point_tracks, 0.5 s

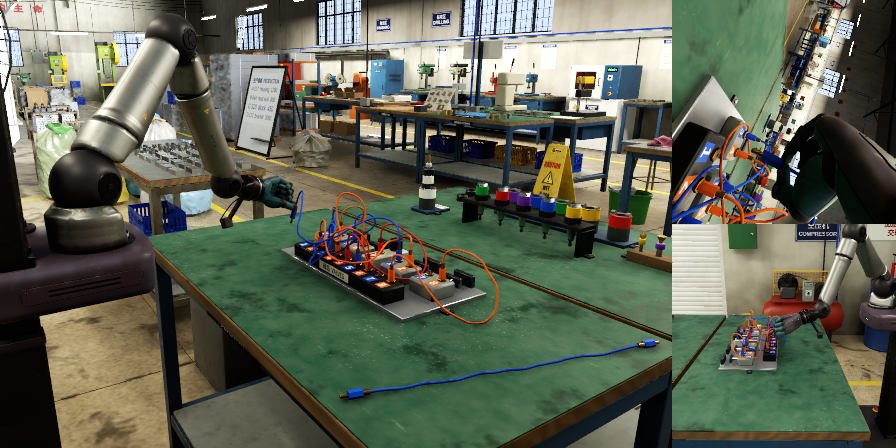R -100 -44 1480, 90 34 25, -16 -27 95, 0, tips 18 37 106, 19 54 108, 7 45 63, -10 42 57, -22 42 51. Base. Camera 510, 0 -96 -27
0: (255.6, 190.4, 1.449)
1: (298.2, 207.4, 1.470)
2: (297.4, 205.6, 1.489)
3: (0.018, 0.037, 0.106)
4: (0.019, 0.054, 0.108)
5: (0.007, 0.045, 0.063)
6: (-0.010, 0.042, 0.057)
7: (-0.022, 0.042, 0.051)
base: (0.000, 0.000, 0.000)

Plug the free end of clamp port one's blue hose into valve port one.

0: (271.9, 206.5, 1.462)
1: (315.0, 217.9, 1.490)
2: (313.4, 216.0, 1.509)
3: (0.019, 0.049, 0.099)
4: (0.022, 0.042, 0.100)
6: (-0.010, 0.043, 0.056)
